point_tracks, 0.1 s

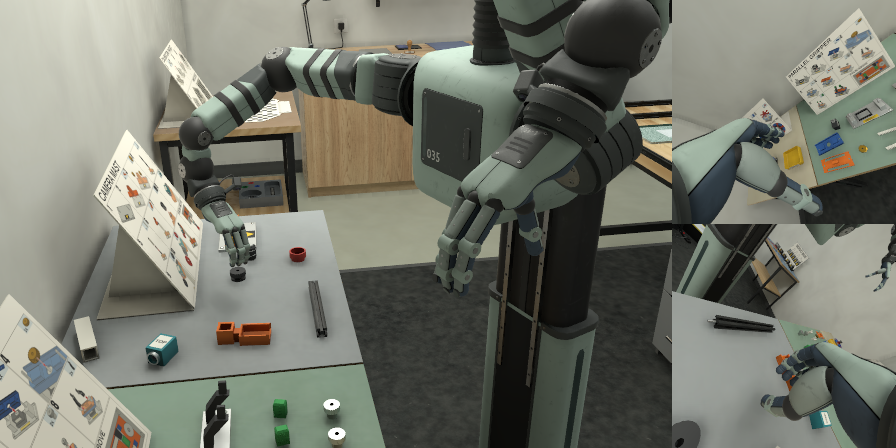R -200 66 1345, 12 94 31, 57 19 -80, 32, tips 13 17 104, 17 61 105, 4 62 105, -11 62 102. L 132 30 567, 3 91 42, 87 -23 43, 81, tips 13 10 103, 18 -89 104, 3 -89 105, -11 -90 102. Base. Camera 710, -3 -91 -42
0: (226.4, 199.0, 1.308)
1: (230.5, 252.8, 1.365)
2: (242.2, 258.6, 1.324)
3: (0.013, 0.017, 0.104)
4: (0.017, 0.061, 0.105)
5: (0.004, 0.062, 0.105)
6: (-0.011, 0.062, 0.102)
10: (500.5, 121.7, 0.516)
11: (534.2, 244.0, 0.588)
12: (442.9, 273.7, 0.545)
13: (0.013, 0.010, 0.103)
14: (0.018, -0.089, 0.104)
15: (0.003, -0.089, 0.105)
16: (-0.011, -0.090, 0.102)
base: (0.000, 0.000, 0.000)

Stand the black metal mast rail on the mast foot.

0: (237.8, 203.2, 1.291)
1: (239.4, 257.2, 1.349)
2: (256.4, 262.0, 1.315)
5: (0.004, 0.061, 0.105)
6: (-0.011, 0.063, 0.102)
10: (500.6, 121.3, 0.517)
11: (534.3, 243.5, 0.589)
12: (443.0, 273.3, 0.545)
